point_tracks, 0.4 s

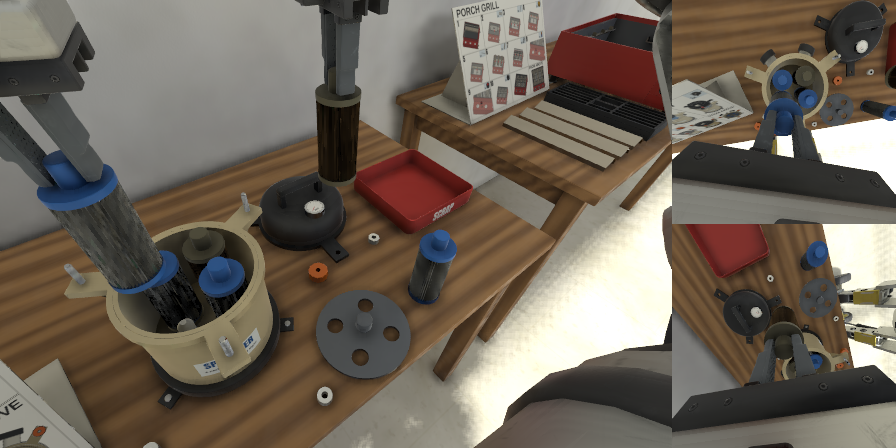R 4 -171 385, 0 71 70, 43 63 -64, 23. L -215 -47 260, -5 58 81, 97 -16 17, 23. Base. Camera 507, 0 -71 -70
0: (339.4, -57.2, 0.301)
1: (330.5, 70.8, 0.399)
2: (346.3, 83.5, 0.372)
10: (-87.6, -12.0, 0.163)
11: (93.0, 160.7, 0.264)
12: (33.0, 167.7, 0.256)
base: (0.000, 0.000, 0.000)

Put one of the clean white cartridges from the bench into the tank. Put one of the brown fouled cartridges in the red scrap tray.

0: (403.8, -1.1, 0.394)
1: (388.8, 94.5, 0.485)
2: (395.3, 100.1, 0.471)
10: (-42.1, 16.7, 0.169)
11: (102.9, 176.8, 0.268)
12: (75.7, 180.2, 0.264)
